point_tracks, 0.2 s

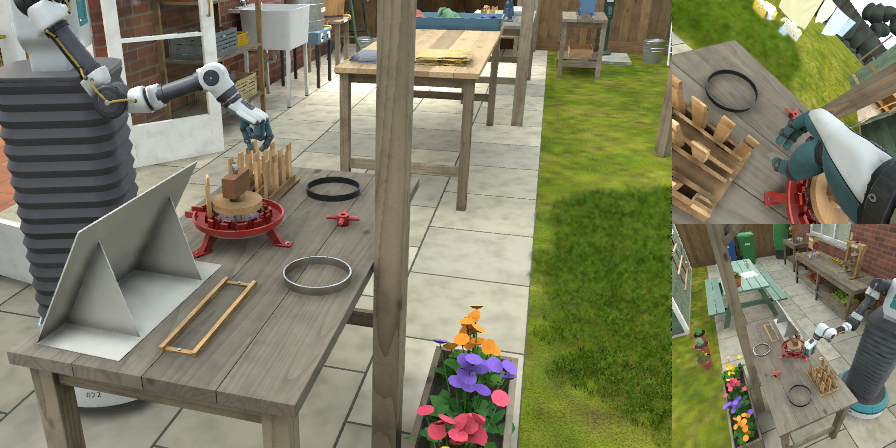R -224 -221 1912, 1 91 41, 99 5 -16, 19, tips 15 30 125, 24 64 125, 6 64 125, -10 40 66, -22 39 59. Base. Camera 1509, -1 -92 -40
0: (253.0, 102.8, 1.863)
1: (249.0, 144.4, 1.915)
2: (262.4, 144.9, 1.909)
3: (0.015, 0.030, 0.125)
4: (0.024, 0.064, 0.125)
5: (0.006, 0.064, 0.125)
6: (-0.010, 0.040, 0.066)
7: (-0.022, 0.039, 0.059)
base: (0.000, 0.000, 0.000)

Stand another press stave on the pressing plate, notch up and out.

0: (262.8, 102.0, 1.913)
1: (258.6, 142.5, 1.965)
2: (271.6, 143.3, 1.957)
3: (0.015, 0.030, 0.124)
7: (-0.021, 0.039, 0.059)
